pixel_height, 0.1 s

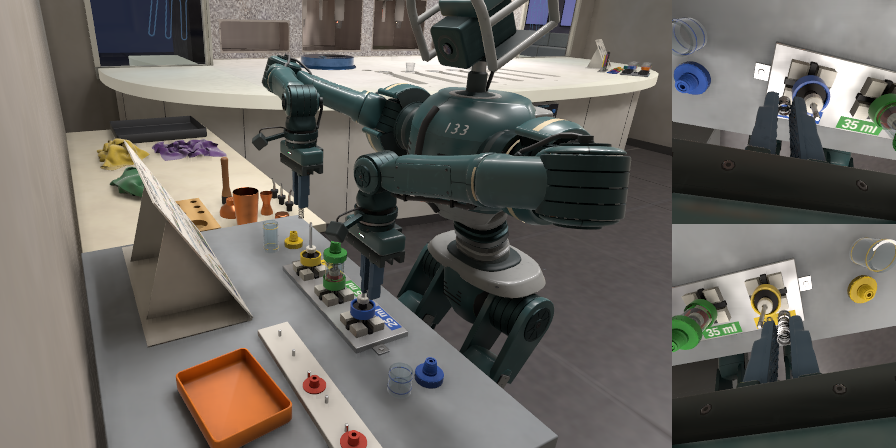R -64 374 963, 0 100 0, -49 0 87, 12. L 72 434 710, 0 100 1, -48 0 88, 12. Base. Camera 548, 1 41 91, 100 -3 0

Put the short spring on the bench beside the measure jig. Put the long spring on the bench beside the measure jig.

R290213132500500500496 L373313084500500500496 B500500500
